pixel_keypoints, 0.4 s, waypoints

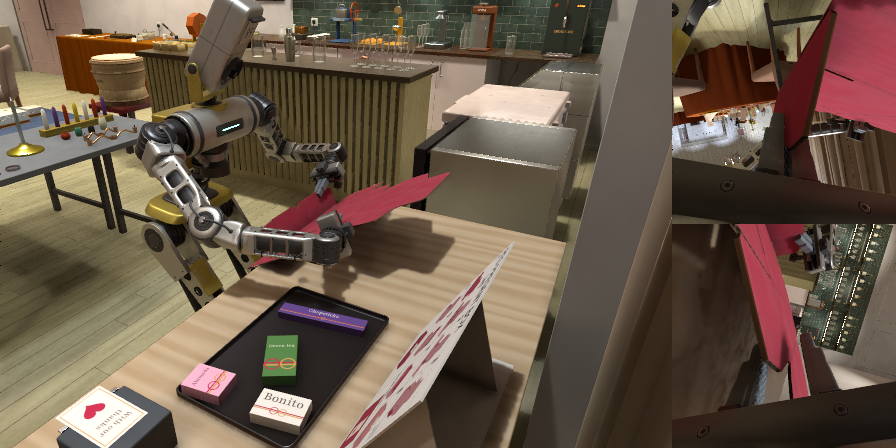R 14 2 1276, 17 -26 95, -39 -90 -18, 32. L -59 -100 1598, -31 73 -60, 80 -14 -58, 3. Base. Camera 1445, 0 -89 -45

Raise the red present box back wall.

R499518508507503506505493510 L493419501483455503479455499 B500500500
